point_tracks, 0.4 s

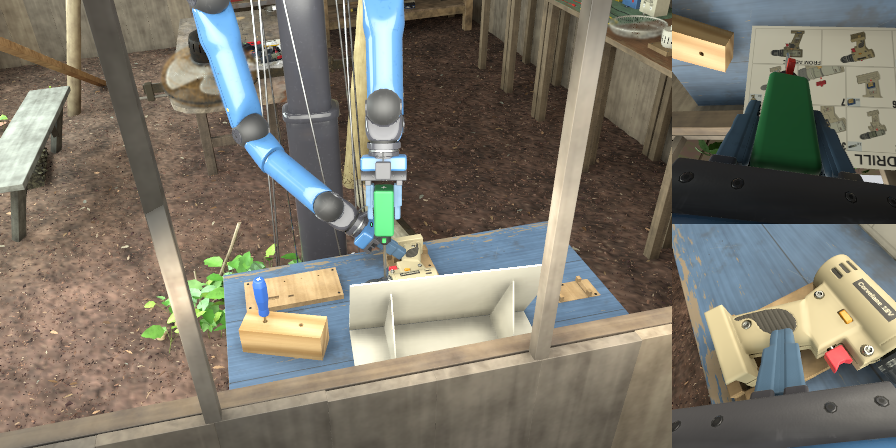R 165 74 1602, 82 53 21, -16 57 -81, 0. L 103 -24 1323, 2 98 22, 99 0 -12, 46. Base. Camera 1854, -7 -82 -56
0: (360.9, 227.1, 1.576)
1: (398.7, 249.1, 1.610)
2: (398.1, 253.8, 1.594)
10: (382.8, 155.8, 1.297)
11: (398.7, 211.7, 1.319)
12: (367.7, 211.7, 1.327)
base: (0.000, 0.000, 0.000)

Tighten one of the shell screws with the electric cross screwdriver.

0: (362.2, 228.0, 1.577)
1: (399.9, 250.1, 1.611)
2: (399.3, 254.8, 1.595)
10: (412.0, 137.0, 1.357)
11: (427.5, 190.7, 1.366)
12: (402.1, 192.2, 1.372)
